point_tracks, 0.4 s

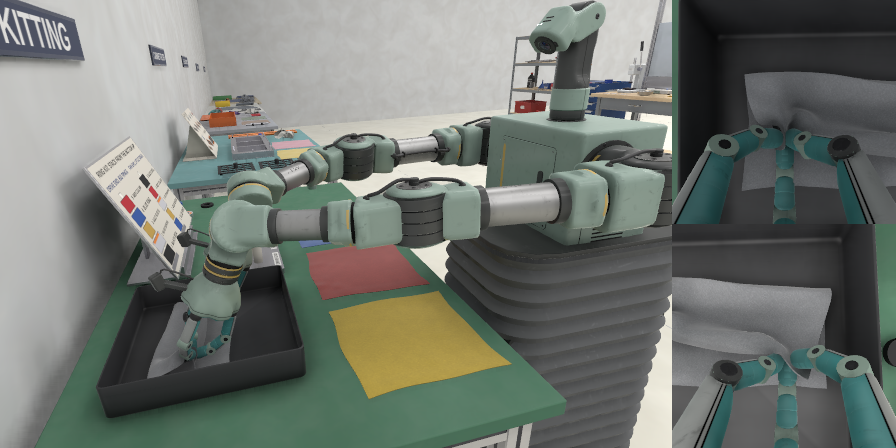R -251 157 834, -37 90 25, 26 -16 95, 2, tips 0 -7 145, 15 7 143, 3 3 144. L -243 218 698, -36 90 25, -65 -44 62, 1, tips 0 9 145, 9 -5 143, -7 -3 144. Base. Camera 481, -5 -93 -37
0: (230.2, 247.9, 0.804)
1: (209.6, 301.3, 0.823)
2: (215.5, 297.6, 0.845)
3: (0.000, -0.007, 0.145)
4: (0.015, 0.007, 0.143)
5: (0.003, 0.003, 0.144)
10: (213.8, 290.1, 0.668)
11: (190.9, 346.0, 0.705)
12: (196.3, 353.7, 0.692)
13: (0.000, 0.009, 0.145)
14: (0.009, -0.005, 0.143)
15: (-0.007, -0.003, 0.144)
base: (0.000, 0.000, 0.000)

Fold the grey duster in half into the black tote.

0: (233.9, 249.6, 0.806)
1: (217.2, 303.6, 0.829)
2: (222.9, 299.6, 0.849)
3: (0.000, 0.005, 0.137)
4: (0.003, 0.002, 0.136)
5: (0.016, -0.009, 0.131)
10: (215.5, 290.1, 0.669)
11: (195.0, 346.6, 0.707)
12: (200.2, 353.7, 0.694)
13: (0.000, -0.003, 0.138)
14: (-0.004, 0.002, 0.135)
15: (0.008, 0.005, 0.133)
